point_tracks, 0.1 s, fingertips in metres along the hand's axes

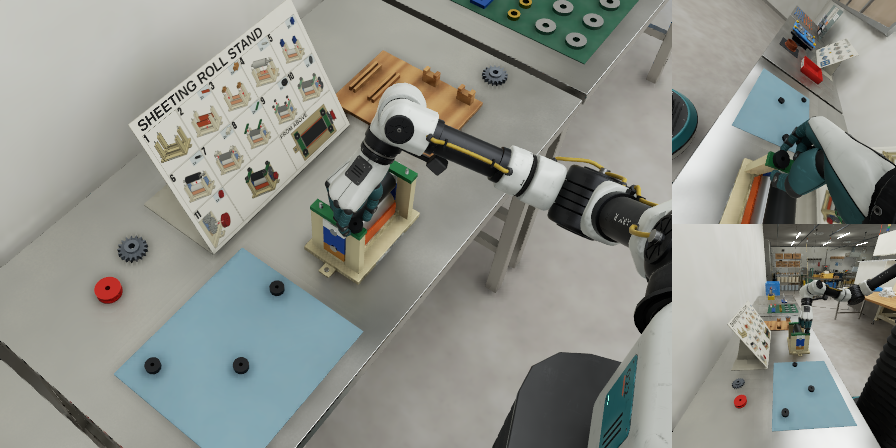R 36 -2 1323, 1 57 82, -75 55 -37, 18, tips 15 24 124, 16 70 125, 7 44 70, -10 41 62, -21 40 56. Base. Camera 1233, 0 -57 -82
0: (357.0, 178.8, 1.224)
1: (364.1, 215.7, 1.330)
2: (347.8, 227.8, 1.316)
3 thumb: (0.015, 0.024, 0.124)
4 index: (0.016, 0.070, 0.125)
5 middle: (0.007, 0.044, 0.070)
6 ring: (-0.010, 0.041, 0.062)
7 little: (-0.021, 0.040, 0.056)
base: (0.000, 0.000, 0.000)

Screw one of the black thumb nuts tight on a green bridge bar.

0: (356.9, 178.5, 1.224)
1: (358.9, 213.4, 1.332)
2: (351.1, 229.7, 1.313)
3 thumb: (0.015, 0.025, 0.124)
4 index: (0.016, 0.069, 0.125)
5 middle: (0.007, 0.043, 0.070)
6 ring: (-0.010, 0.041, 0.063)
7 little: (-0.021, 0.039, 0.056)
